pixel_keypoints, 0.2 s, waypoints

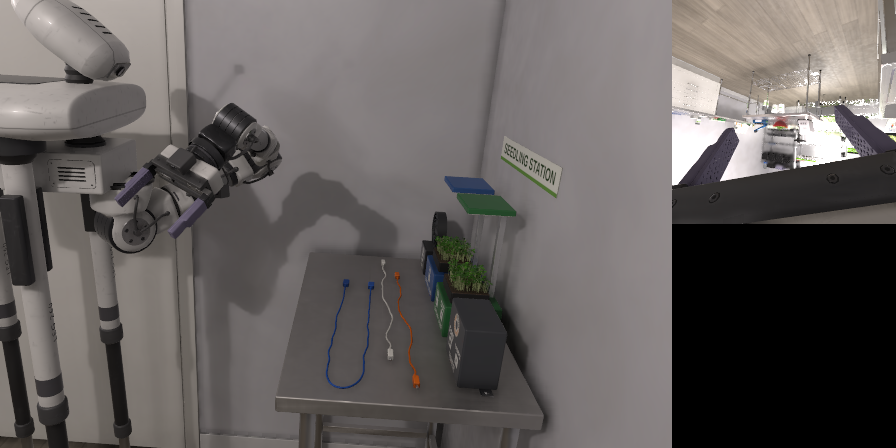R -306 -17 839, -54 72 -43, 84 44 -32, 110. Camera 612, 5 -95 -32

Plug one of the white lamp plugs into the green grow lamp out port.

R414449501342440419398533469
